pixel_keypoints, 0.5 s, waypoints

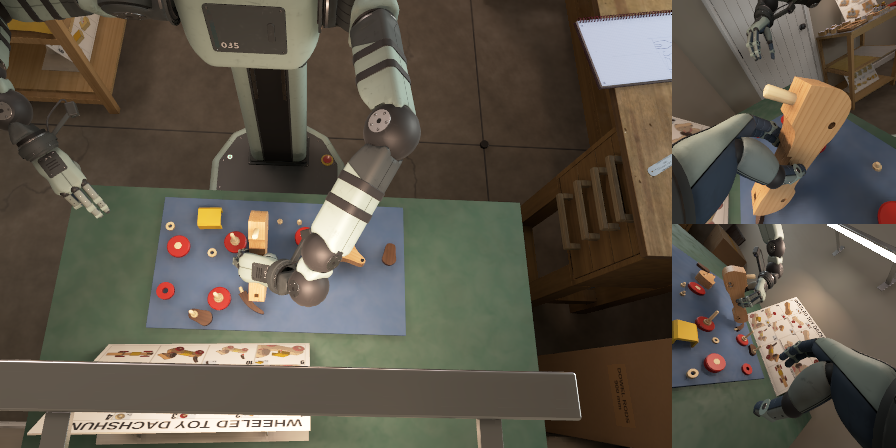R -461 -47 914, 16 56 81, 62 59 -52, 62, tips 13 2 104, 20 77 105, 5 76 105, -9 34 55. L -160 65 977, -10 -13 99, 99 6 11, 27, tips 13 -19 104, 19 -58 105, 5 -58 105, -8 -36 47. Base. Camera 1065, 6 -32 -95

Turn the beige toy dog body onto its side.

R219400500252444502268482498t500500500i500500500m500500500r500500500 L415576497427544493411548496t501484496i499509498m500507497r500500500 B500500500
